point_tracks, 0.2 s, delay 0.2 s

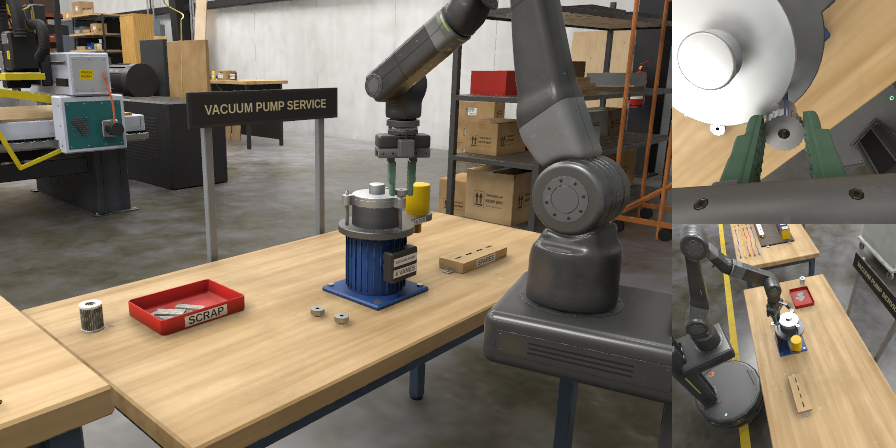R 141 -74 1333, 0 97 25, 99 -3 12, 29. Base. Camera 514, 0 -97 -25
0: (401.7, 133.5, 1.302)
1: (389.1, 189.2, 1.330)
2: (411.0, 188.7, 1.335)
base: (0.000, 0.000, 0.000)

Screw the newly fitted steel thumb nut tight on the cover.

0: (401.8, 133.8, 1.301)
1: (393.2, 188.1, 1.345)
2: (407.3, 190.6, 1.318)
